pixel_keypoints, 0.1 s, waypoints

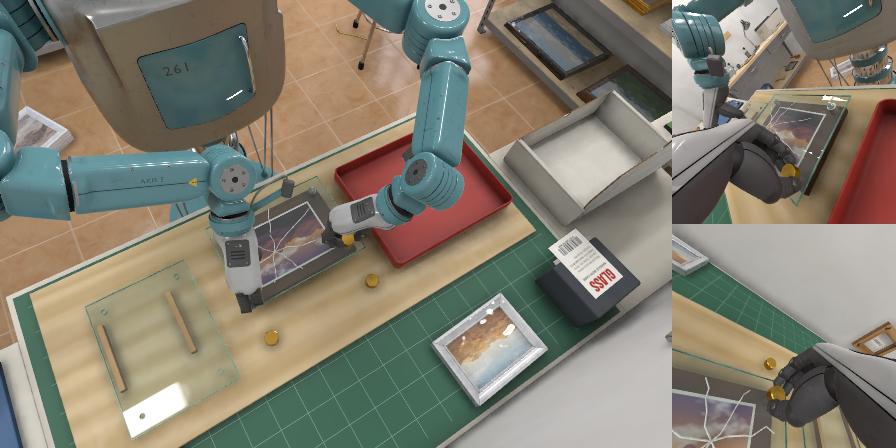R -141 108 721, -7 45 89, 10 89 -44, 17, tips 16 32 124, 24 65 126, 7 63 126. L 22 24 776, -5 44 90, 99 -11 11, 16, tips 15 -30 124, 24 -61 125, 6 -62 126. Base. Camera 768, 6 -45 -89

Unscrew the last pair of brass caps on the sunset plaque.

R407554498414584493420600505t500513496i499491498m500493497 L517471497516513499506522496t502482494i499507498m500509496 B500500500
